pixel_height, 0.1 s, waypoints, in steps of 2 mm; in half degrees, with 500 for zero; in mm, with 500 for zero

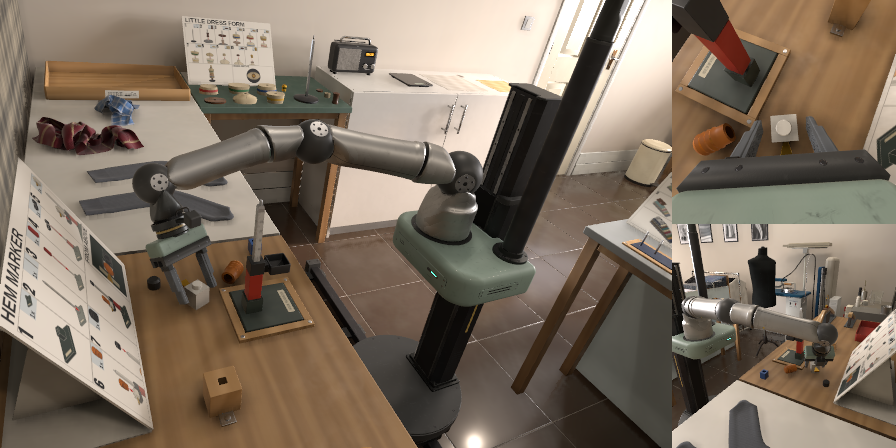R -180 636 735, 44 85 -30, -57 0 -82, 62. Camera 1471, 8 51 85, 99 -16 0

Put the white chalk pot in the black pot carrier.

R196288418500500500439
